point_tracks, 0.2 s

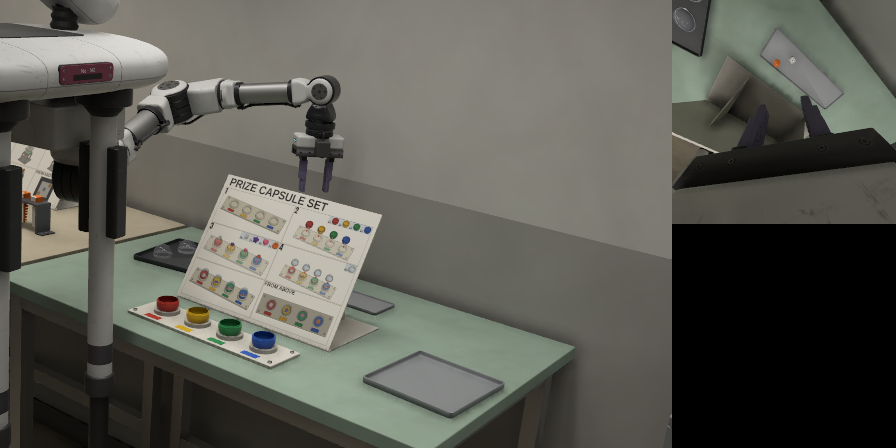R -51 -88 2209, -11 96 25, 95 2 31, 46. Base. Camera 1610, 10 -96 -26
0: (318.2, 134.3, 2.179)
1: (299.2, 184.8, 2.199)
2: (326.4, 185.8, 2.220)
base: (0.000, 0.000, 0.000)

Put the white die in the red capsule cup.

0: (320.7, 157.2, 2.207)
1: (302.6, 207.1, 2.225)
2: (328.6, 207.0, 2.251)
